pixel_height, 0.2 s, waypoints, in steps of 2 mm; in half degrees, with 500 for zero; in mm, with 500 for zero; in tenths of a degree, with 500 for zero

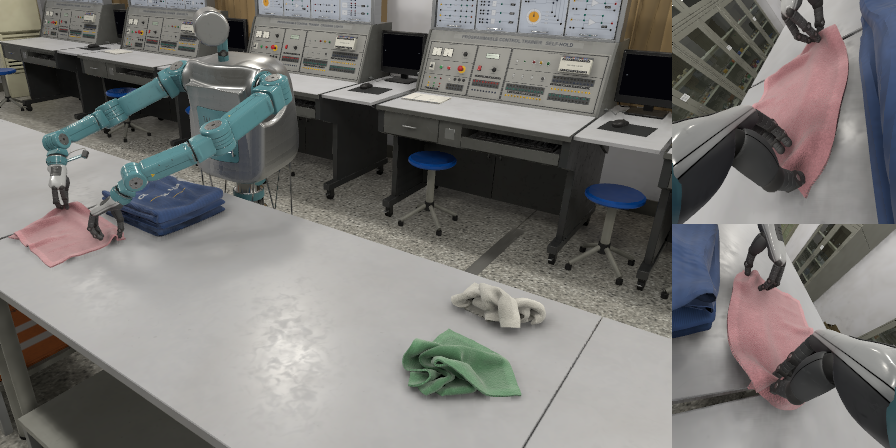R -924 759 1783, 0 100 0, 16 0 -99, 0, tips 14 34 124, 21 48 125, 3 47 124. L -716 781 1603, -3 100 -1, 99 3 11, 38, tips 15 -14 124, 21 -69 126, 4 -67 125. Base. Camera 1598, 0 42 91, 100 0 0

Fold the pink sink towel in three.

R064205419t505534484i497476487m502491495 L108235406500500500490t500495500i500506500m500505500 B500500500
